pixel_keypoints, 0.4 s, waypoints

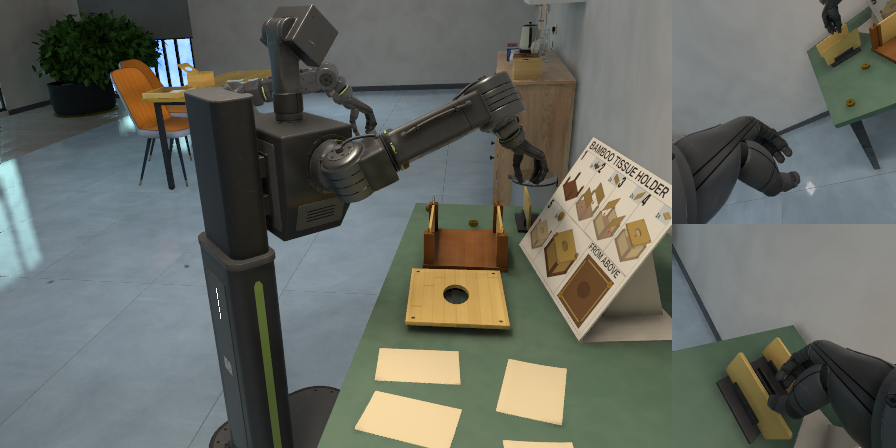R 494 -116 1471, 6 93 37, 99 -10 11, 20, tips 13 23 105, 18 55 105, 4 56 105, -11 56 102, -24 58 92. L 83 -276 1731, 6 93 36, -99 11 -12, 20, tips 12 -23 104, 18 -55 106, 3 -56 106, -11 -56 102, -23 -58 92. Base. Camera 592, -6 -93 -37

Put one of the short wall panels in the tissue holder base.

R692402518683468519695467516t500500500i500500500m500500500r500500500l500500500 L524304500t500500501i500500500m500500500l500500500 B500500500
